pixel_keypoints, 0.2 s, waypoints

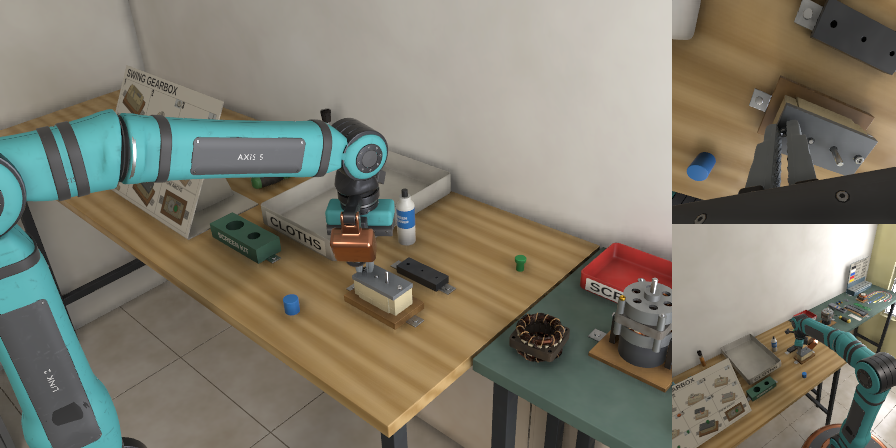R 50 70 1210, 9 85 52, 98 2 -20, 8. Camera 762, -9 -85 -52

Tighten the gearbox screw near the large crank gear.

R522470499520553507535563492
